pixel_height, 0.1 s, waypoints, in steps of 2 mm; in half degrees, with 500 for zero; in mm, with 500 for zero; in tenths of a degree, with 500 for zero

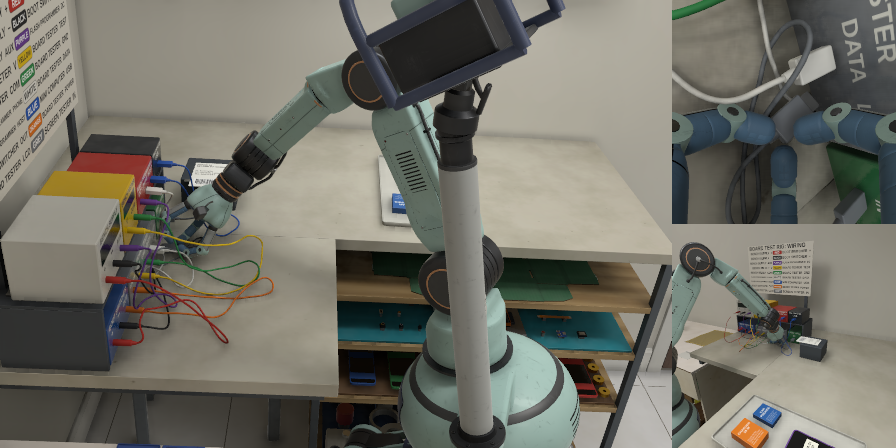R -275 817 1271, -63 75 -19, -61 -33 72, 15, tips 0 -15 133, 13 8 133, -13 8 133. Base. Camera 1683, 3 51 86, 100 -6 0

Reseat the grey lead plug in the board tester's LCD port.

R178245433t500500500i500500499m500500500 B500500500
